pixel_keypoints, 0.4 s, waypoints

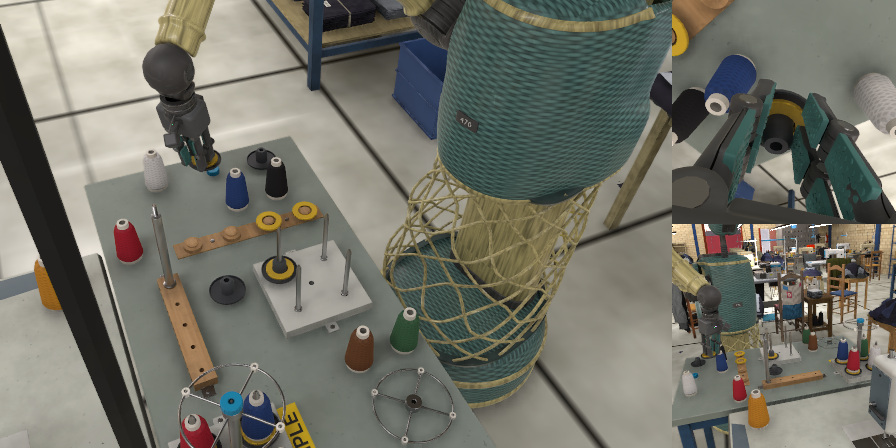R -284 -141 1293, 3 55 83, -90 -34 26, 26. Base. Camera 980, 6 -70 -71

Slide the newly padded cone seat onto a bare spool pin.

R386342403407413412388403411
